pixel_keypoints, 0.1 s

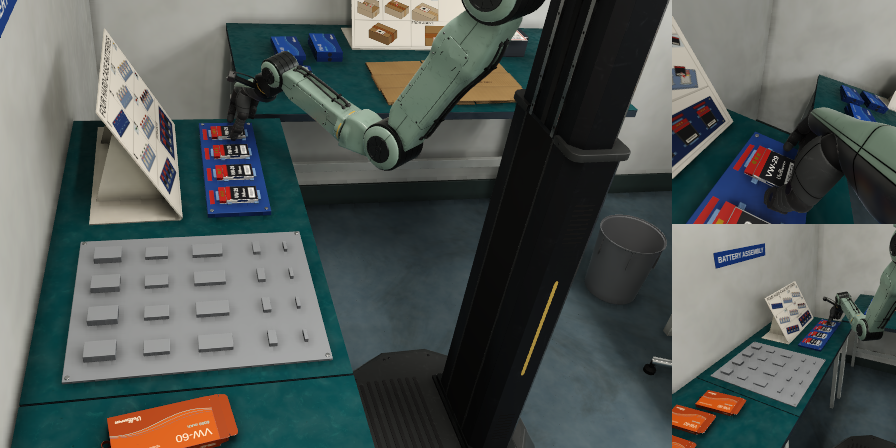R -266 -255 1793, -42 77 49, -21 -60 77, 45, tips 19 11 148, 19 98 150, 8 52 89, -13 49 80. Base. Camera 911, 9 -80 -59

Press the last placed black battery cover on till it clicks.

R413284496398352497395337494t500502500i500500500m500500500r500500500 B500500500
